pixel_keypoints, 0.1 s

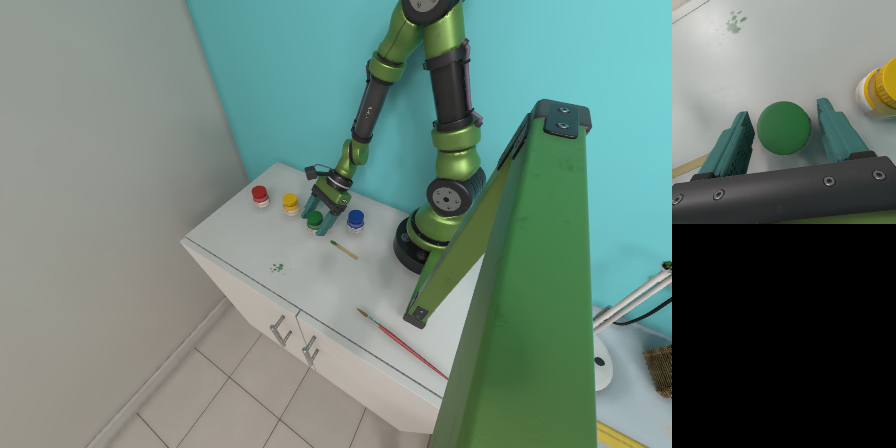R -60 -3 666, -50 78 37, -59 -62 51, 65. Camera 542, 0 -64 -77

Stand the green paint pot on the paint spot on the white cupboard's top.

R499442499482505515473489485
